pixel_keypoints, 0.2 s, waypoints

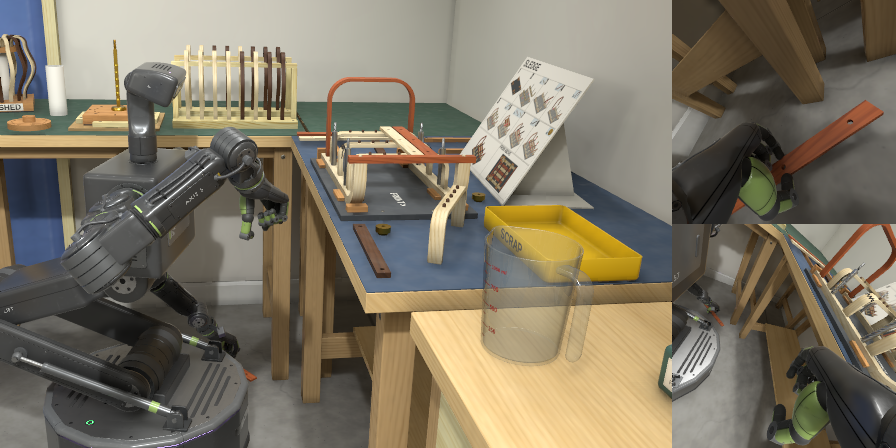R -152 24 1376, -3 95 32, 43 -28 86, 24, tips 17 19 106, 16 74 107, 6 43 74, -10 41 66, -21 39 59. L -368 459 2327, -8 95 29, -69 15 -71, 12, tips 18 -28 107, 18 -64 108, 6 -45 63, -10 -43 56, -22 -42 51. Base. Camera 1264, 4 -94 -33

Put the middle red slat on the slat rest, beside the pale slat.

R422429501417521503428512499t500499500i500500500m500501499l500500500 L390656500387706502392704498t500489495i502512495m500500500r500500500l500500500 B495495504
